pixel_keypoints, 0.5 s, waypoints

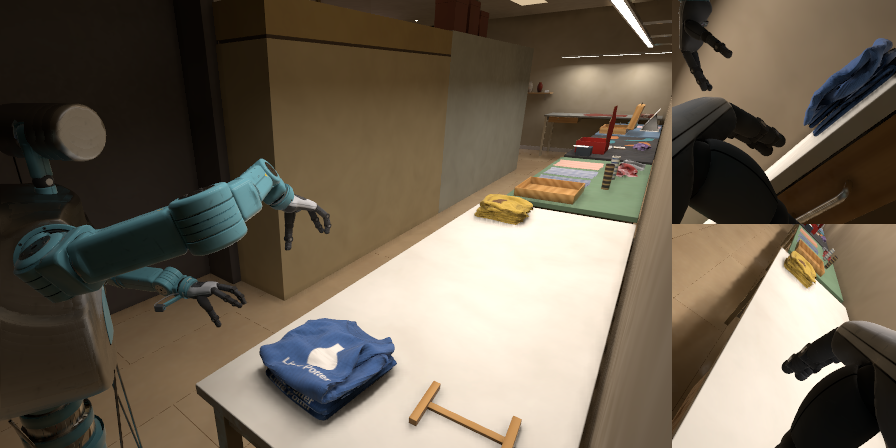R -77 33 1004, 12 90 43, 74 -36 56, 96, tips 15 -12 123, 21 101 126, 4 106 125. L -307 256 1104, 69 73 1, -66 61 44, 96, tips 15 12 123, 21 -104 125, 5 -107 125. Base. Camera 1413, -1 -94 -34

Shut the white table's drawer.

R461454500452532501487505500t501500501i500505499m500499500 L354553497369614506394589517t500500501i500497498m500500500 B499500500
